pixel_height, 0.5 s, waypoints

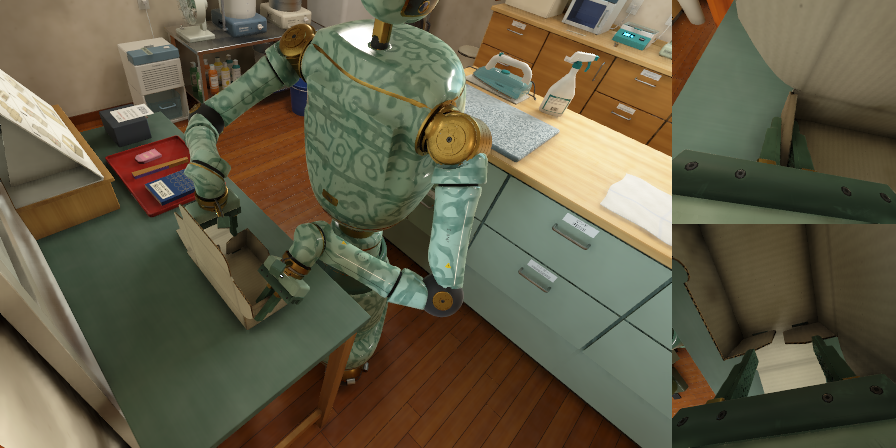R -204 709 620, 0 100 0, -75 0 -66, 70. L -83 748 442, -52 70 -49, -67 1 74, 9. Base. Camera 785, 9 71 70, 99 -12 0

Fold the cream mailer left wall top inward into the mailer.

R218239069501500500501 L257314032498500501492 B500500500
